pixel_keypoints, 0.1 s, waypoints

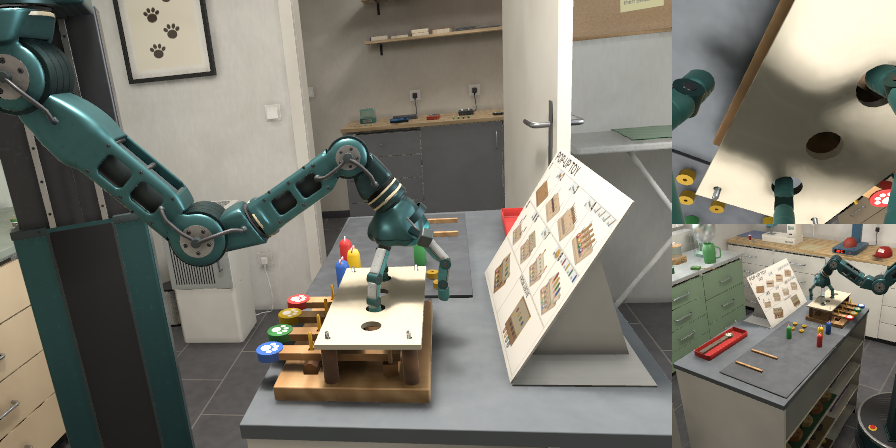R 110 114 910, 9 96 28, -98 4 19, 126, tips 0 -66 153, 64 37 153, -64 37 153. Base. Camera 466, -10 -96 -28

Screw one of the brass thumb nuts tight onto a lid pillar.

R560474493602578496527581493t500516500i491494500m510495500 B500500500
